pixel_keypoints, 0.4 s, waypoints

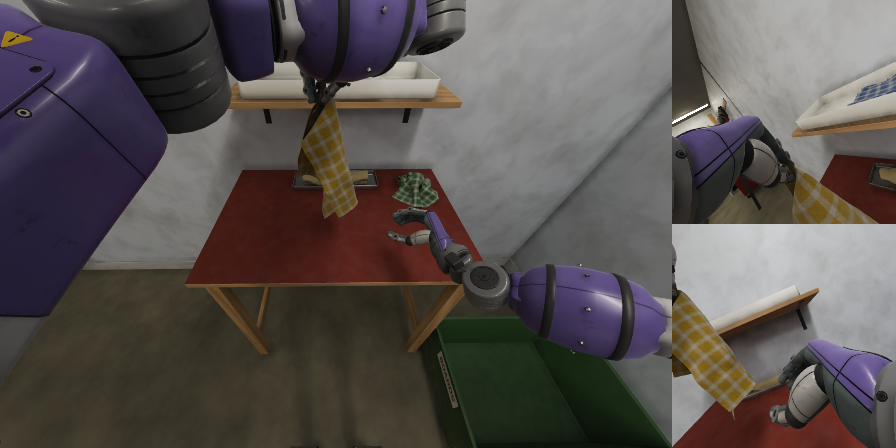R 145 4 549, -76 -5 65, 39 -83 39, 34, tips 15 22 124, 21 71 125, 4 71 125, -13 72 122. L -28 -249 430, -39 41 83, 71 71 -2, 0, tips 15 -40 125, 22 -52 126, 3 -48 126, -12 -47 122. Base. Head 0 46. Camera 582, 0 -70 -72

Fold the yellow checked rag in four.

R595527482542519503555490492t500500500 L511198500t503475490i498516493m502508496 B500500500
